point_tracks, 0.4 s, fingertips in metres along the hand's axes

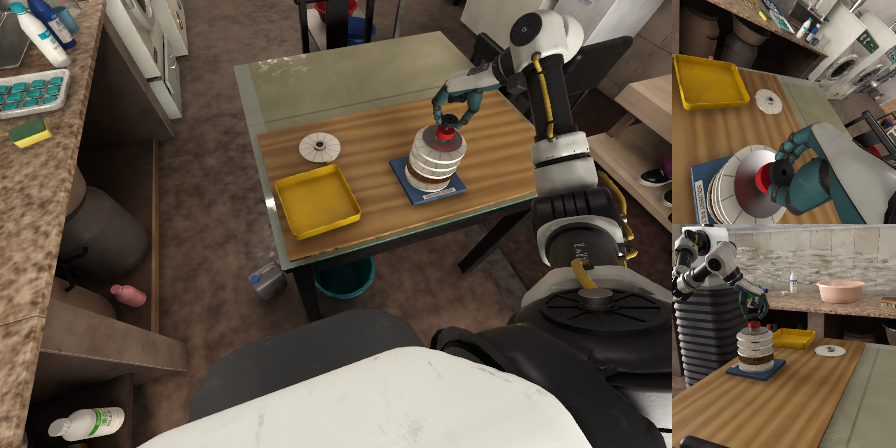R 269 -246 672, -1 51 86, -86 -44 26, 28, tips 15 25 125, 24 67 125, 6 69 125, -10 42 56, -22 42 51. Base. Camera 670, 0 -51 -86
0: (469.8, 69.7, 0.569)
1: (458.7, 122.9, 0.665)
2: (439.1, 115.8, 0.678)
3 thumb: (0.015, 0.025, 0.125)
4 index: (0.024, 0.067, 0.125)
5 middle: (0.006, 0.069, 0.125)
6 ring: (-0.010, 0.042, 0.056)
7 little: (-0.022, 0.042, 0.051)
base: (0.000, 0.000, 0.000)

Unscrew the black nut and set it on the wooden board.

0: (470.0, 47.2, 0.532)
1: (454.6, 106.0, 0.630)
2: (440.8, 100.4, 0.640)
3 thumb: (0.016, 0.045, 0.119)
4 index: (0.023, 0.058, 0.123)
5 middle: (0.006, 0.059, 0.122)
6 ring: (-0.011, 0.042, 0.057)
7 little: (-0.021, 0.042, 0.051)
